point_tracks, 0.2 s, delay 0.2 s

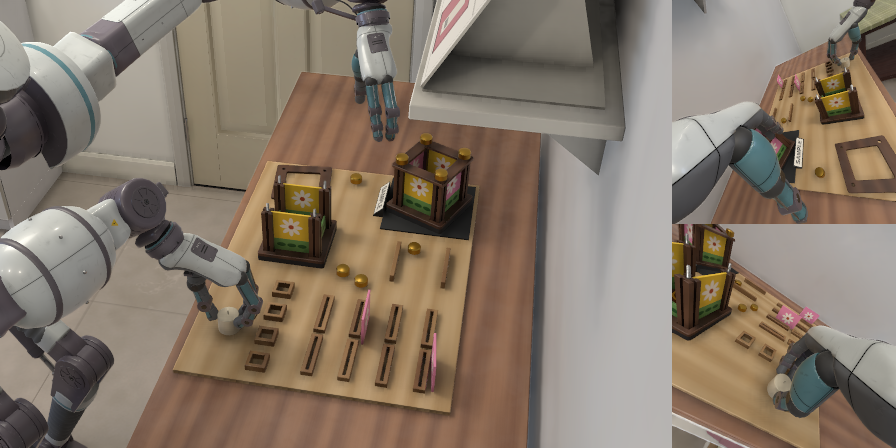R -183 147 1527, 6 78 62, 98 8 -20, 29, tips 21 33 153, 34 83 155, 9 83 154. L 69 -216 1793, -1 79 61, -28 -59 76, 119, tips 21 14 152, 30 -130 154, 6 -130 154. Base. Camera 1114, 0 -78 -62
0: (215.8, 256.6, 1.452)
1: (211.9, 309.5, 1.532)
2: (239.8, 312.5, 1.522)
3: (0.021, 0.033, 0.153)
4: (0.034, 0.083, 0.155)
5: (0.009, 0.083, 0.154)
10: (372.3, 57.6, 1.720)
11: (359.5, 95.6, 1.846)
12: (381.3, 130.9, 1.740)
13: (0.021, 0.014, 0.152)
14: (0.030, -0.130, 0.154)
15: (0.006, -0.130, 0.154)
base: (0.000, 0.000, 0.000)

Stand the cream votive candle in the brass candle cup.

0: (215.5, 253.2, 1.448)
1: (215.8, 306.9, 1.526)
2: (235.2, 309.0, 1.519)
3: (0.023, 0.043, 0.151)
4: (0.033, 0.077, 0.154)
5: (0.009, 0.079, 0.153)
